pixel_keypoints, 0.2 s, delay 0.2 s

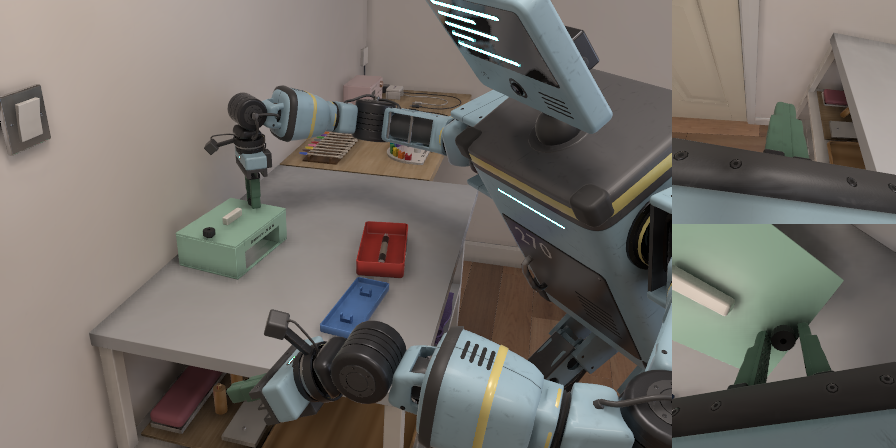R -189 -56 1501, 1 90 43, -35 -40 85, 32. L -125 218 848, -78 30 55, 42 -39 82, 0. Base. Camera 683, 0 -90 -43

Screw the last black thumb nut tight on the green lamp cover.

R414388500427464510407460490 L473724500
